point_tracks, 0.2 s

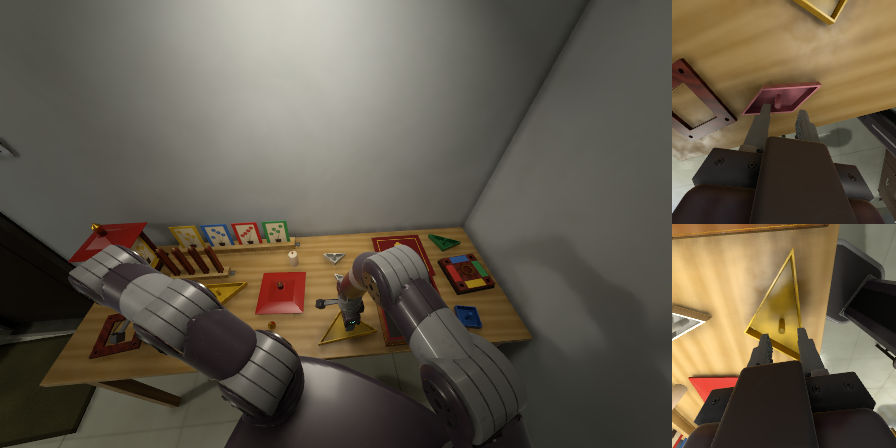R 40 331 801, 0 71 71, 22 69 -69, 38. L -561 336 777, 0 70 71, 91 29 -29, 38. Base. Camera 890, 0 -70 -71
0: (348.2, 303.8, 0.716)
1: (344.6, 311.9, 0.821)
2: (348.9, 328.5, 0.781)
10: (144.7, 308.1, 0.692)
11: (171.8, 328.0, 0.769)
12: (159.6, 320.7, 0.786)
base: (0.000, 0.000, 0.000)

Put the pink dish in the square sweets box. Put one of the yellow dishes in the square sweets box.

0: (348.3, 303.7, 0.716)
1: (344.7, 311.9, 0.821)
2: (349.0, 328.4, 0.782)
10: (141.4, 311.3, 0.696)
11: (168.4, 330.9, 0.773)
12: (156.2, 323.5, 0.789)
